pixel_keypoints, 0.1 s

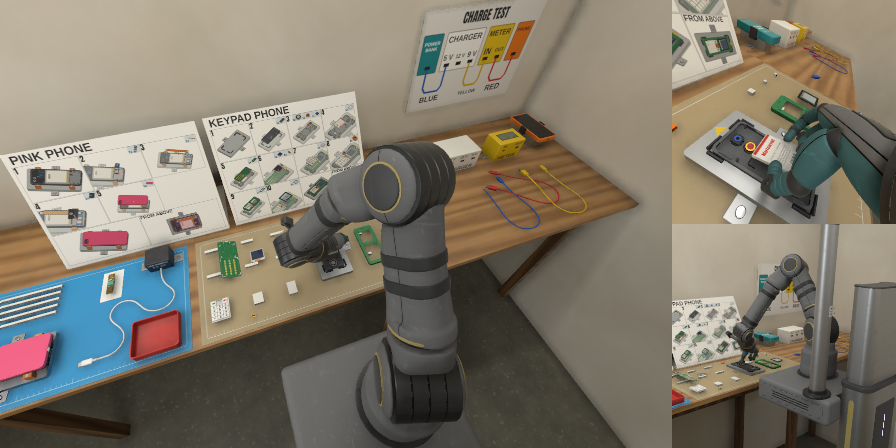R -18 61 797, -14 28 95, 94 -28 22, 18, tips 14 18 91, 14 59 92, 6 38 53. Base. Camera 692, 0 -62 -78

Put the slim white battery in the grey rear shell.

R498519509488537510496533505t500505498i501494497m500500500
